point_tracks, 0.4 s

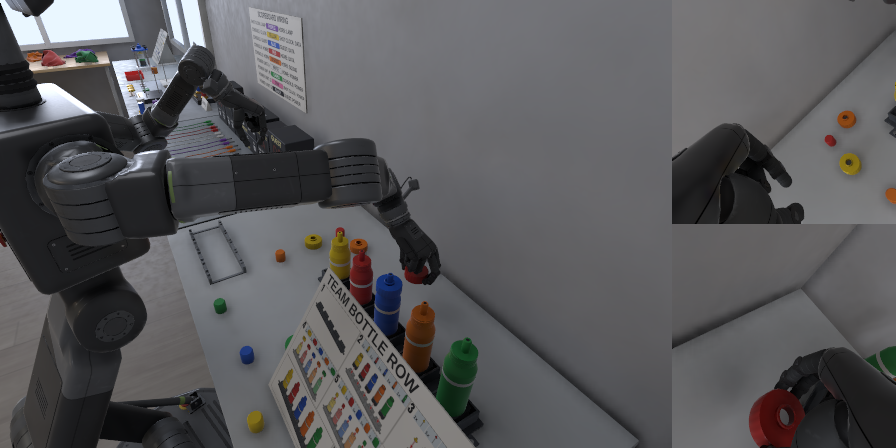R 192 113 911, 2 83 56, 72 38 -58, 47, tips 15 15 124, 24 77 125, 5 77 125, -9 40 58, -21 40 53. L -221 -222 1025, 1 83 55, -95 19 -26, 8, tips 15 -30 125, 15 -63 126, 6 -43 75, -10 -40 66, -22 -39 59. Base. Camera 732, -1 -83 -56
0: (421.4, 229.3, 0.844)
1: (404.2, 264.4, 0.930)
2: (428.0, 277.2, 0.891)
3: (0.015, 0.015, 0.124)
4: (0.024, 0.077, 0.125)
5: (0.005, 0.077, 0.125)
6: (-0.009, 0.040, 0.058)
7: (-0.021, 0.040, 0.053)
10: (246.2, 94.2, 0.958)
11: (247.3, 140.6, 1.021)
12: (257.7, 139.2, 1.028)
13: (0.015, -0.030, 0.125)
14: (0.015, -0.063, 0.126)
15: (0.006, -0.043, 0.075)
16: (-0.010, -0.040, 0.066)
17: (-0.022, -0.039, 0.059)
base: (0.000, 0.000, 0.000)

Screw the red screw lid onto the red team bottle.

0: (402.7, 177.0, 0.824)
1: (387.3, 221.6, 0.898)
2: (409.6, 225.1, 0.884)
3: (0.018, 0.053, 0.112)
4: (0.022, 0.057, 0.120)
5: (0.005, 0.056, 0.118)
6: (-0.010, 0.042, 0.056)
7: (-0.021, 0.041, 0.051)
10: (246.3, 94.3, 0.959)
11: (247.3, 140.6, 1.021)
12: (257.8, 139.2, 1.029)
14: (0.016, -0.063, 0.126)
15: (0.006, -0.043, 0.074)
17: (-0.021, -0.039, 0.060)
